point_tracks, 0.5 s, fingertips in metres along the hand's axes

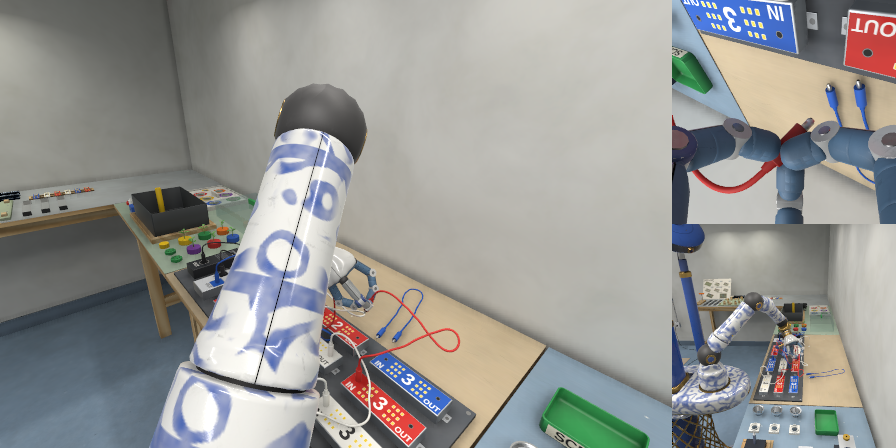R 72 171 684, 66 74 14, -6 -13 99, 5, tips 0 -11 132, 7 3 126, -9 10 133. Base. Camera 538, 1 -93 -37
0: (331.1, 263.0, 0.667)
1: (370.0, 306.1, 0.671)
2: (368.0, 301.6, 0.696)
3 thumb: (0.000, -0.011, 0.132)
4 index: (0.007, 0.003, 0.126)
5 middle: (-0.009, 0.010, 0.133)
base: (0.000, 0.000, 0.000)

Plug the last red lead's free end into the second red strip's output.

0: (319.8, 285.1, 0.692)
1: (357.6, 326.0, 0.697)
2: (356.2, 322.3, 0.717)
3 thumb: (0.000, -0.008, 0.131)
4 index: (0.008, 0.004, 0.129)
5 middle: (-0.007, 0.004, 0.130)
